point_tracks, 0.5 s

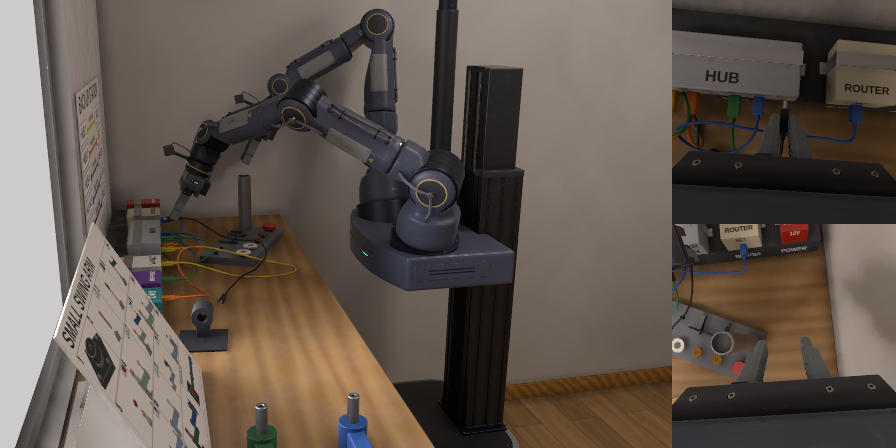R -254 -185 1964, -44 89 14, -22 -26 94, 40. L -409 -24 1771, -47 87 13, -24 -26 93, 10. Base. Camera 548, 1 -96 -27
0: (263.0, 118.9, 1.947)
1: (246.1, 159.4, 1.936)
2: (244.0, 155.8, 1.992)
10: (195.1, 171.9, 1.755)
11: (174.2, 212.1, 1.785)
12: (174.4, 215.0, 1.757)
base: (0.000, 0.000, 0.000)

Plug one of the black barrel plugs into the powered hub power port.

0: (263.0, 118.9, 1.947)
1: (246.1, 159.4, 1.936)
2: (243.9, 155.8, 1.992)
10: (195.8, 183.5, 1.762)
11: (175.0, 223.8, 1.787)
12: (175.1, 225.9, 1.768)
